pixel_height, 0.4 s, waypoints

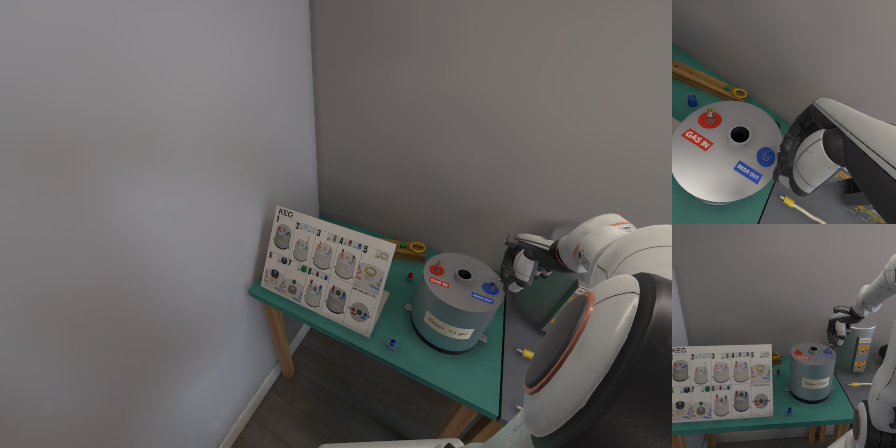R 431 540 454, -10 99 5, 39 0 92, 0, tips 25 54 155, 27 77 157, 9 62 96, -14 59 85, -30 57 77. Base. Camera 787, 0 61 79, 100 0 0

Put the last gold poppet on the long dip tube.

R504278255487501470500t501504498i501496498m500501496r499502496l500501498 B500500500
